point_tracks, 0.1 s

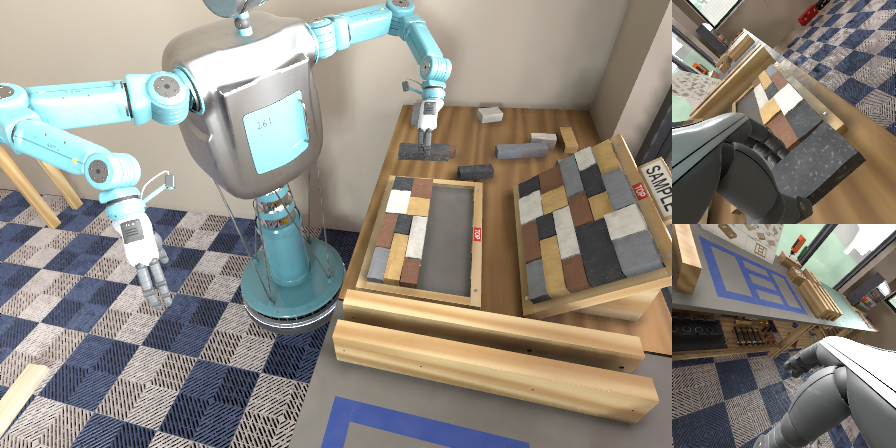R -338 108 755, 10 74 67, 32 61 -73, 96, tips 15 -12 123, 21 106 124, 4 106 125. L 266 -232 1165, 9 73 68, 21 -68 70, 49, tips 15 -15 124, 21 -79 125, 4 -79 125. Base. Camera 715, -10 -74 -67
0: (135.9, 233.7, 0.675)
1: (163.0, 257.8, 0.797)
2: (162.6, 300.1, 0.713)
3: (0.015, -0.012, 0.123)
4: (0.021, 0.106, 0.124)
5: (0.004, 0.106, 0.125)
10: (425.5, 109.7, 1.083)
11: (423.4, 140.4, 1.189)
12: (422.2, 152.8, 1.141)
13: (0.015, -0.015, 0.124)
14: (0.021, -0.079, 0.125)
15: (0.004, -0.079, 0.125)
base: (0.000, 0.000, 0.000)

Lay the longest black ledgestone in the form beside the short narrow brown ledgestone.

0: (136.1, 233.9, 0.676)
1: (163.1, 258.0, 0.798)
2: (162.9, 300.3, 0.713)
10: (421.1, 114.1, 1.056)
11: (416.5, 146.4, 1.158)
12: (418.4, 156.6, 1.118)
13: (0.017, -0.043, 0.118)
14: (0.020, -0.060, 0.121)
15: (0.005, -0.067, 0.122)
